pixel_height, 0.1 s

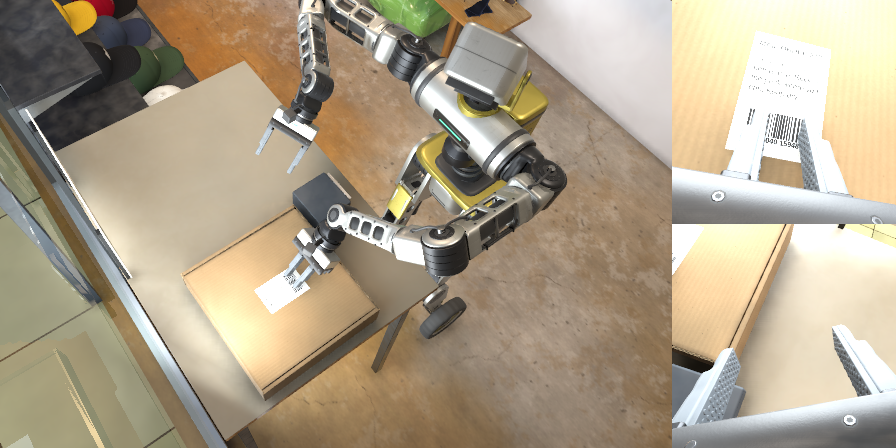R -88 1186 817, -48 71 -52, -87 -30 39, 78. L -35 1314 556, -54 73 -42, -61 0 79, 27. Base. Camera 1403, 5 88 47, 100 -5 0

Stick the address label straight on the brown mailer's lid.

R274158217500500500500 L294275094500500499501 B500500500
